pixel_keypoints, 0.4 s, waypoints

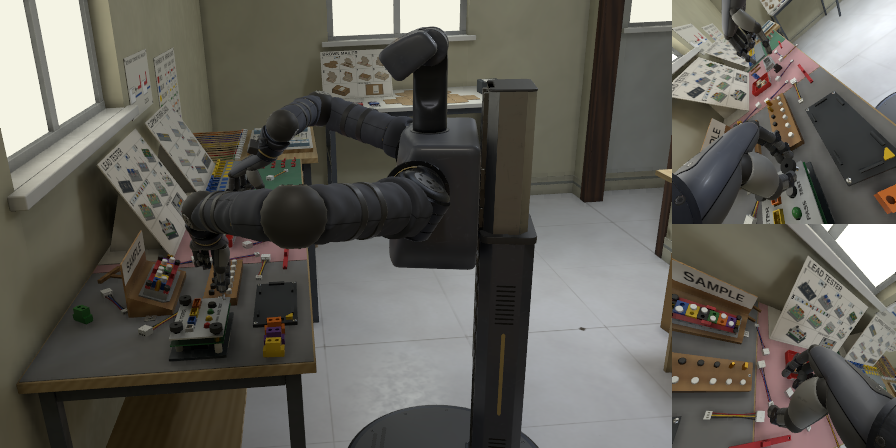R -214 -46 1569, 4 94 35, -91 -11 40, 29, tips 15 16 124, 15 78 126, 6 43 74, -10 40 66, -22 39 60. L -234 121 1341, 4 94 35, 15 34 -93, 17, tips 15 -30 124, 24 -61 126, 6 -63 125, -10 -43 56, -22 -41 51. Base. Camera 659, -4 -94 -35

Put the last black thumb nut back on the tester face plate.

R406398500419471501403468499t500500500i500500500m500499499r500500500l500500500 L382512503388597508387589498t501489497i499507498m500505498r500500500l501500500 B500500500
